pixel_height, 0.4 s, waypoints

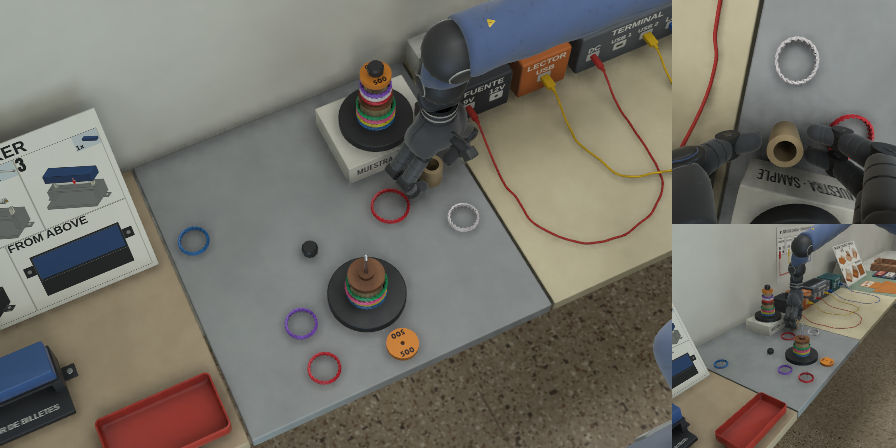R 112 1560 962, -1 100 0, -79 -1 -61, 51, tips 0 -38 162, 15 36 163, -15 36 163. Base. Camera 1584, -3 88 48, 100 3 0

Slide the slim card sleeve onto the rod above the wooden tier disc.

R432170023500500500498t500503498i500498499m500498499 B500500500
